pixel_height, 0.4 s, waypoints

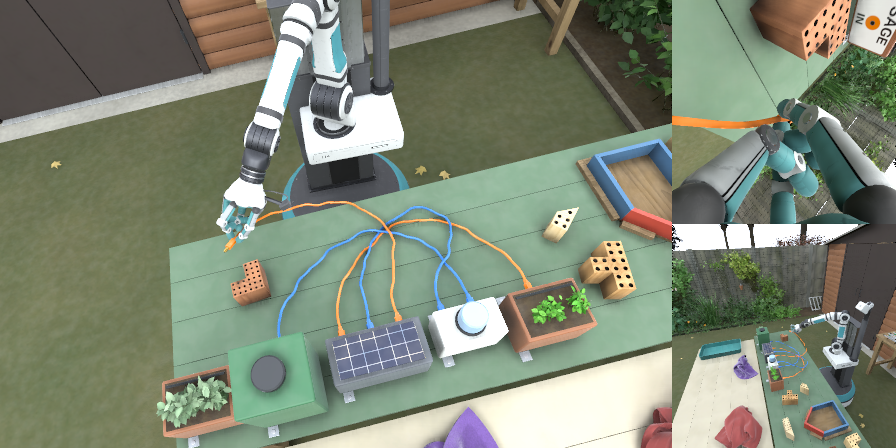R -345 927 482, -38 65 -66, -77 -61 -17, 29, tips 0 30 96, 7 -7 149, 16 22 108, -9 7 149, 16 4 113. Base. Camera 1028, -9 88 47, 100 10 0

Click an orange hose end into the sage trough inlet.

R230243110500490500485t500498504i496502498m500501500r504497498l503502494 B500500500
